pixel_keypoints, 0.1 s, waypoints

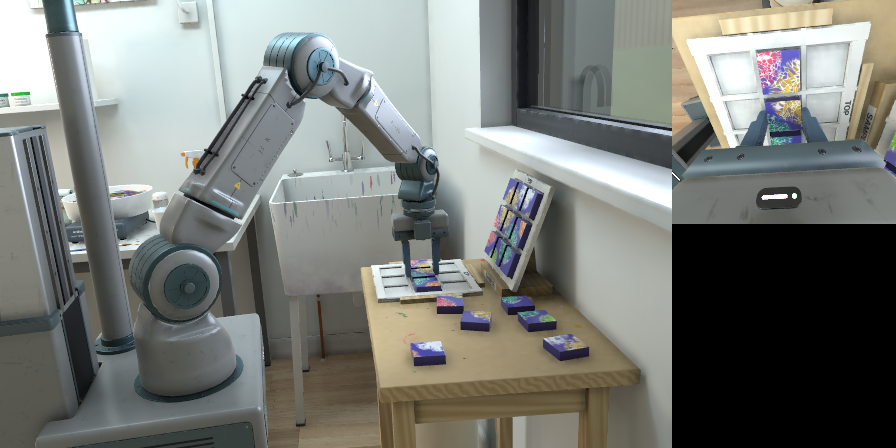R 180 95 1223, 8 97 24, 100 -8 -1, 47. Camera 434, -8 -97 -25

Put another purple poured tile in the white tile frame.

R581484500565568500602564500
